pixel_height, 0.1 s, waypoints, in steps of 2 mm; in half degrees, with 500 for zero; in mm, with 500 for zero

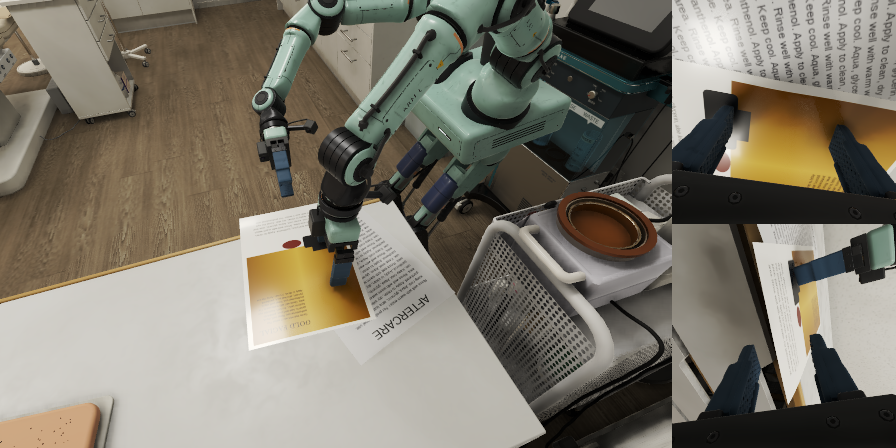R -126 499 572, 23 34 -91, 8 -94 -33, 50. L -24 513 383, -14 99 -4, 24 0 -97, 94. Camera 1308, -2 74 67, 100 3 0

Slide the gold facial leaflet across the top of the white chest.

R286190401500500500496 L330257395500502500501
